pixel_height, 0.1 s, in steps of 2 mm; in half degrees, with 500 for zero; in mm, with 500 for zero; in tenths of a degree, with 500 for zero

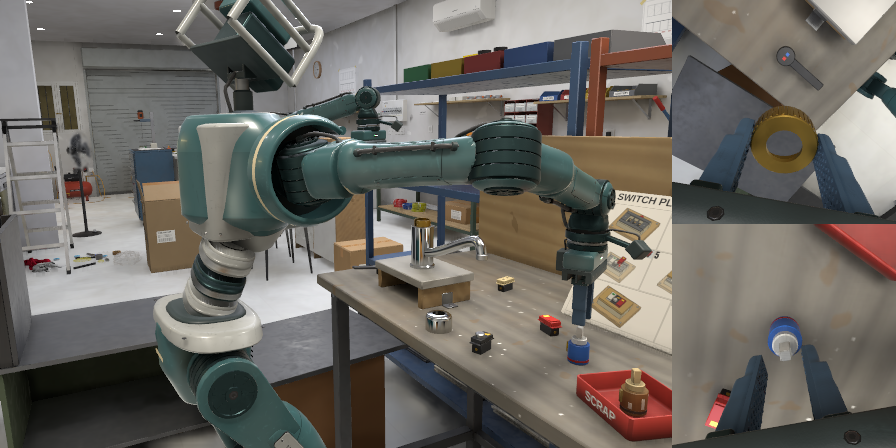R 423 344 879, -1 100 0, -62 -1 -78, 30. L 90 146 1488, 0 100 -1, -62 0 -79, 49. Base. Camera 1232, 0 19 98, 100 3 0

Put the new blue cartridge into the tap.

R580322436500506500500 L368173543500500500490 B500500500
